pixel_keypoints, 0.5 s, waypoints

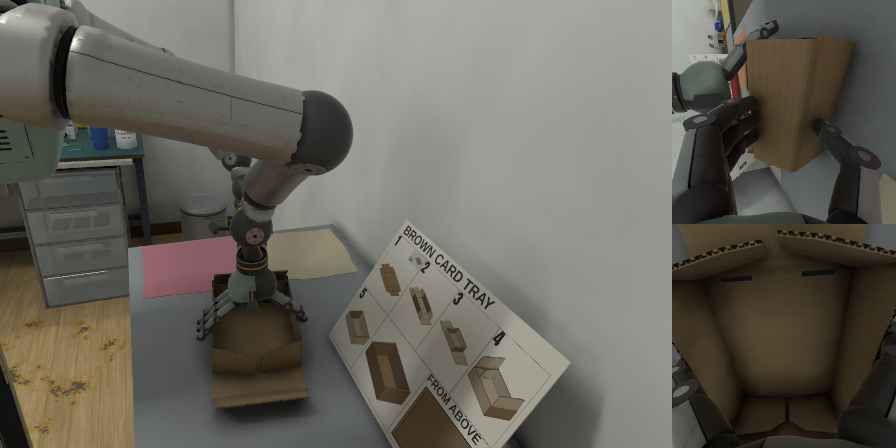R -169 213 955, -7 89 45, -97 5 -24, 126, tips 0 -102 125, 23 102 129, 0 102 128, -23 102 129. L -188 109 1050, 14 85 -50, -18 52 83, 62, tips 0 42 145, 23 -37 147, 0 -37 147, -23 -37 147. Base. Camera 670, 8 -89 -45

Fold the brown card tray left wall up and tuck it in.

R416583502452650502381661502t500504504i500499501m500500500r500502498 L413503492415582498416566506t500491499i500506499m500505500r500506499 B500500500
